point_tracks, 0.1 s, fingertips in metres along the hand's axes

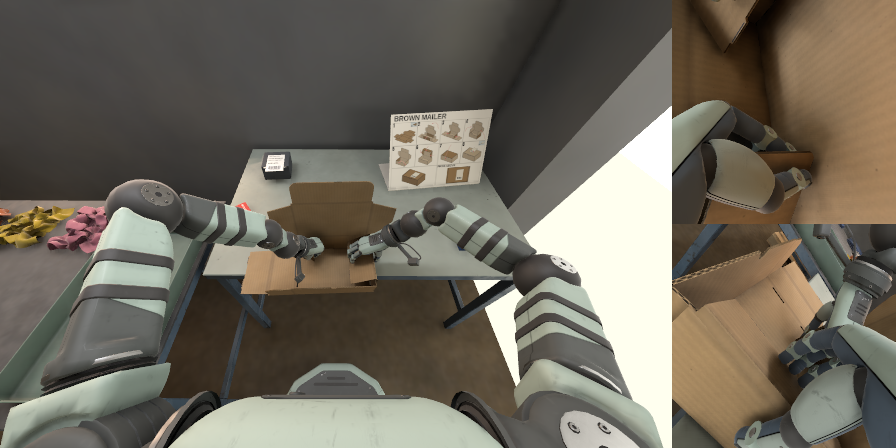R 90 112 704, -10 59 80, -99 -2 -11, 61, tips 13 4 106, 18 77 105, 3 78 103, -10 73 101. L -83 111 765, -23 47 85, -83 37 -43, 0, tips 14 -31 103, 17 -42 104, 2 -38 104, -10 -35 101. Base. Head 0 52. Camera 1465, 0 -62 -79
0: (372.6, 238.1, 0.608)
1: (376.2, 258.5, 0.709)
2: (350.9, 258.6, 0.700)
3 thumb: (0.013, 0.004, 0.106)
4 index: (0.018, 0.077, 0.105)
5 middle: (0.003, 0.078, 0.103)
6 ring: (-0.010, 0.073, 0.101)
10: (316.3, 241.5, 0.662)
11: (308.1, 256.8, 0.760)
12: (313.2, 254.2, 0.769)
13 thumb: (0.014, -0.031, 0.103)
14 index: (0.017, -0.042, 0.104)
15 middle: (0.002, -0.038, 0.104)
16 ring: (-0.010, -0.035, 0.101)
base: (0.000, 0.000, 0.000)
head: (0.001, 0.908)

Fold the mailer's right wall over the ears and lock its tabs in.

0: (370.9, 236.7, 0.614)
1: (372.1, 257.5, 0.713)
2: (352.9, 257.6, 0.706)
3 thumb: (0.013, 0.005, 0.106)
4 index: (0.017, 0.069, 0.105)
5 middle: (0.003, 0.070, 0.105)
6 ring: (-0.010, 0.070, 0.102)
10: (317.1, 240.4, 0.669)
11: (308.9, 255.7, 0.767)
12: (313.9, 253.3, 0.776)
13 thumb: (0.017, -0.058, 0.090)
14 index: (0.016, -0.027, 0.096)
15 middle: (0.004, -0.030, 0.100)
16 ring: (-0.009, -0.032, 0.099)
